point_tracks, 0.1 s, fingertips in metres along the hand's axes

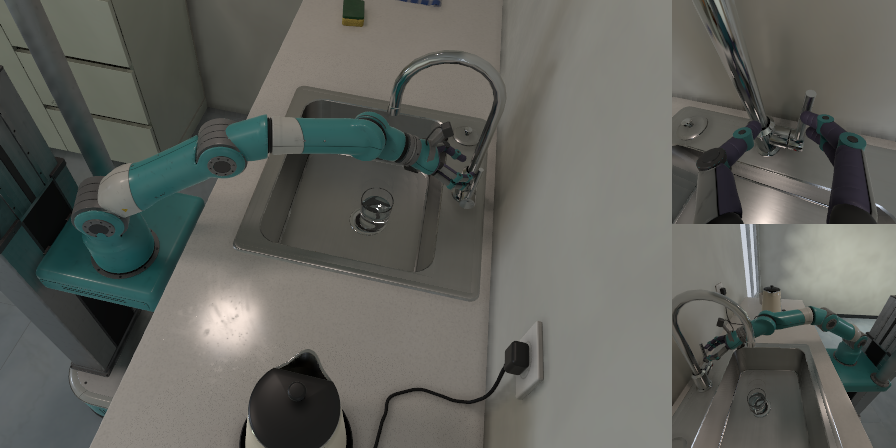R 258 -111 1023, 89 22 41, 7 81 -58, 42, tips 0 -30 122, 10 23 123, -10 29 124. Camera 1791, 5 -59 -81
0: (414.0, 151.5, 0.974)
1: (459.6, 156.5, 1.041)
2: (466.2, 179.5, 1.005)
3 thumb: (0.000, -0.030, 0.122)
4 index: (0.010, 0.023, 0.123)
5 middle: (-0.010, 0.029, 0.124)

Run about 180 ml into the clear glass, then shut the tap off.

0: (403.2, 152.1, 0.965)
1: (442.0, 149.2, 1.061)
2: (455.5, 196.1, 0.988)
3 thumb: (0.000, -0.058, 0.122)
4 index: (0.010, 0.083, 0.110)
5 middle: (-0.010, 0.058, 0.123)
